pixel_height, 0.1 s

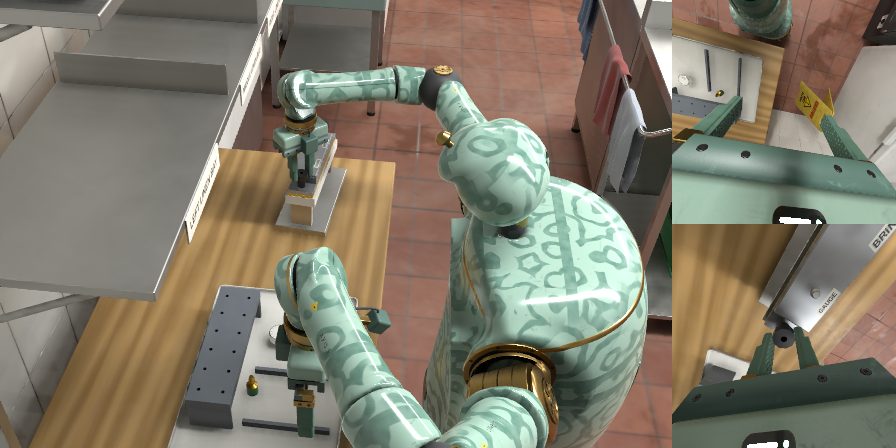R -60 1053 1374, 0 100 0, 83 0 56, 29. L -19 870 646, 0 100 -1, -11 -1 -99, 110. Base. Camera 1221, 1 66 75, 100 -2 0

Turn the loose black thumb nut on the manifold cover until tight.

R300172168500553500487 L311391352 B500500500
